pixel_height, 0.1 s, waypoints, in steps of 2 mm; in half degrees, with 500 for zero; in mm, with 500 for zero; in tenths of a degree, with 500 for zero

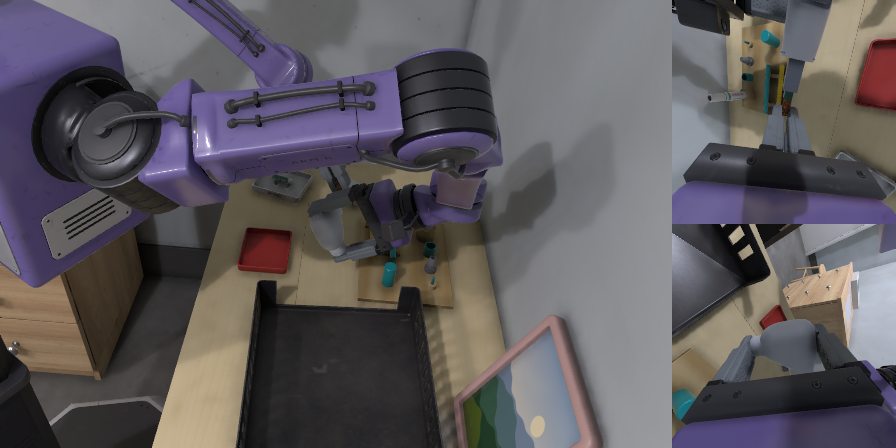R 34 630 698, -84 52 14, -48 -84 24, 82. L 49 626 823, 49 84 -24, -84 52 13, 9. Base. Camera 1517, 5 66 75, 100 -7 0

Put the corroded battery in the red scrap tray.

R329230444500499499490 L341171447500501500492
